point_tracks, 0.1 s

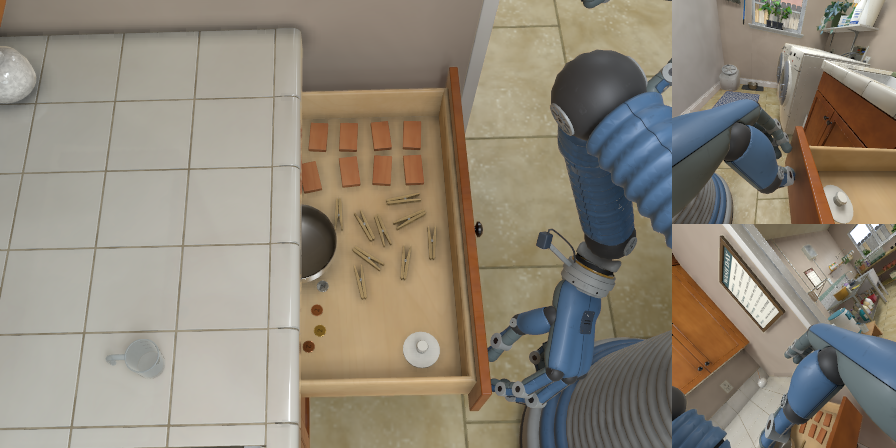R 436 -282 1096, -91 40 9, -37 -90 23, 154, tips 26 -17 196, 37 167 199, 7 168 200, -22 168 194. L 300 264 1342, -61 44 66, -19 -89 42, 32, tips 27 -46 198, 41 -103 199, 11 -104 199, -18 -65 106. Camera 1410, -2 -42 -91
0: (703.0, -0.1, 1.085)
1: (654.1, 83.8, 1.075)
2: (599.8, -13.4, 1.116)
3: (0.026, -0.017, 0.196)
4: (0.037, 0.167, 0.199)
5: (0.007, 0.168, 0.200)
6: (-0.022, 0.168, 0.194)
10: (551.4, 345.7, 1.263)
11: (494.6, 353.8, 1.353)
12: (502.6, 381.1, 1.331)
13: (0.027, -0.046, 0.198)
14: (0.041, -0.103, 0.199)
15: (0.011, -0.104, 0.199)
16: (-0.018, -0.065, 0.106)

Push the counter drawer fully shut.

0: (702.9, 0.0, 1.085)
1: (653.9, 83.9, 1.076)
2: (599.7, -13.3, 1.116)
10: (525.4, 346.3, 1.268)
11: (468.7, 353.0, 1.355)
12: (475.5, 380.5, 1.333)
